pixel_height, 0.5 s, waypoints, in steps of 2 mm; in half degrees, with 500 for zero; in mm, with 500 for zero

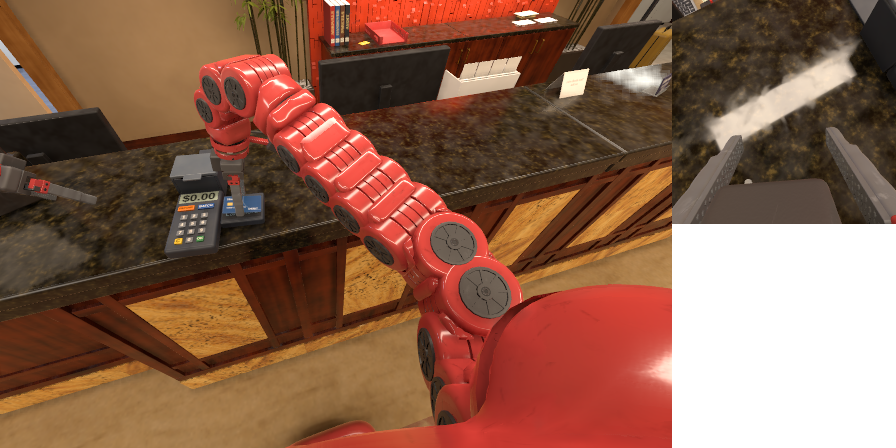R -220 476 459, -13 99 -3, -16 0 99, 54. L -552 423 417, 7 86 50, 99 0 -14, 80. Camera 1700, 0 77 63, 100 0 0

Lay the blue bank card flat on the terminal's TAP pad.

R241203607500500500515 L068196639
